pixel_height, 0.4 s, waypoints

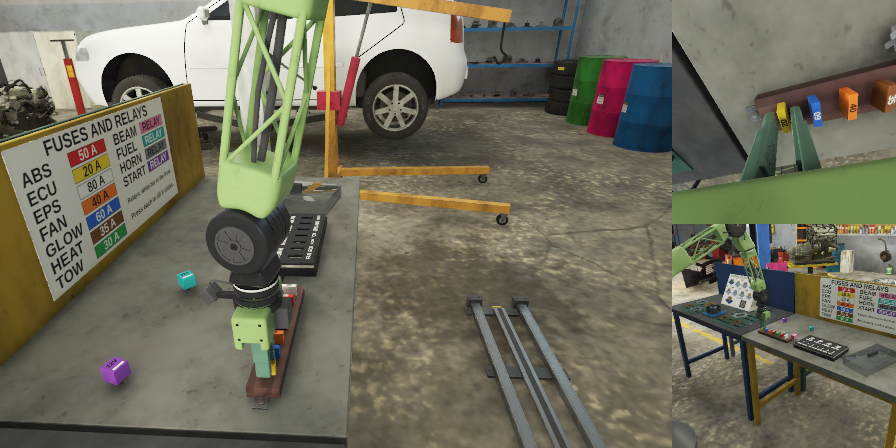R -117 484 504, 0 100 0, 7 0 100, 18. Base. Camera 510, -1 42 91, 100 2 0

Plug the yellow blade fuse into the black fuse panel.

R266369027500500500482 B500500500
